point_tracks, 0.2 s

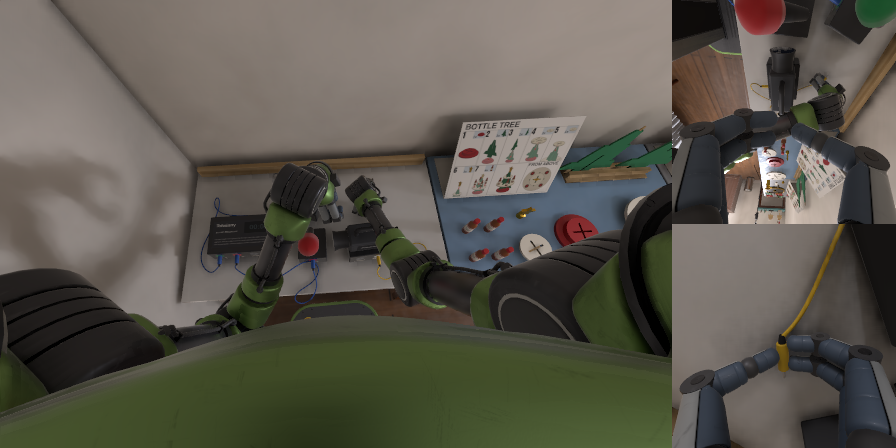R 99 -67 1072, -2 42 91, -39 83 -39, 7, tips 0 -13 127, 12 11 130, -12 10 130. L 0 -47 685, 30 33 89, -6 -93 37, 14, tips 0 16 130, 12 -15 131, -12 -15 131. Base. Camera 984, 0 -37 -93
0: (363.7, 189.6, 0.963)
1: (361.4, 203.1, 1.078)
2: (359.0, 208.6, 1.067)
3: (0.000, -0.013, 0.127)
4: (0.012, 0.011, 0.130)
5: (-0.012, 0.010, 0.130)
10: (318.2, 181.9, 0.577)
11: (334.6, 198.3, 0.691)
12: (335.5, 210.5, 0.679)
13: (0.000, 0.016, 0.130)
14: (0.012, -0.015, 0.131)
15: (-0.012, -0.015, 0.131)
base: (0.000, 0.000, 0.000)

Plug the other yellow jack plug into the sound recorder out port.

0: (364.1, 188.0, 0.952)
1: (361.4, 202.5, 1.065)
2: (359.6, 206.6, 1.057)
3: (0.000, -0.009, 0.126)
4: (0.012, 0.007, 0.128)
5: (-0.012, 0.007, 0.129)
10: (318.2, 182.0, 0.578)
11: (334.6, 198.3, 0.691)
12: (335.5, 210.5, 0.679)
13: (0.000, 0.016, 0.129)
14: (0.012, -0.016, 0.131)
